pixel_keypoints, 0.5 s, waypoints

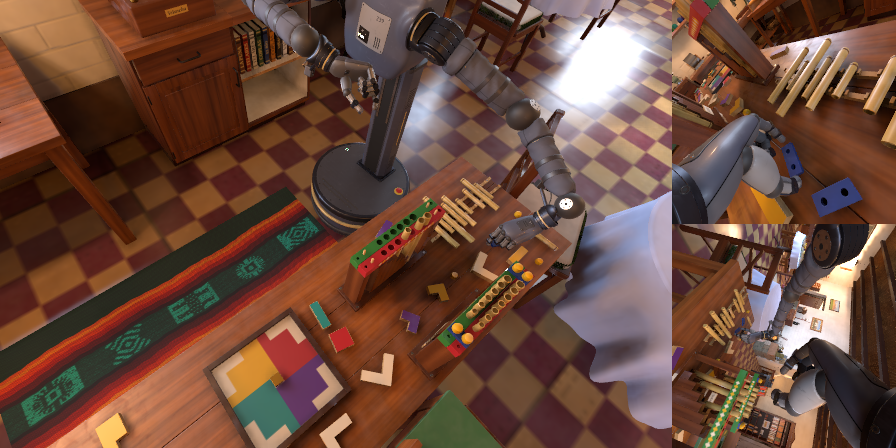R 80 -302 916, 33 94 -4, 92 -31 25, 14, tips 15 27 124, 15 67 125, 6 43 74, -10 40 66, -21 39 60. L 527 54 1138, -8 53 84, 98 -13 17, 38, tips 15 -10 124, 15 -84 126, 7 -43 74, -10 -40 66, -21 -39 59. Base. Camera 1730, 8 -53 -84

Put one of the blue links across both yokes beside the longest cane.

R515260500523327499537321501t500500500i500500500m500500500r500500500l500499499 L680496506666524503656527507t500492500i500508500m500500500r500500500l501500500 B500500500
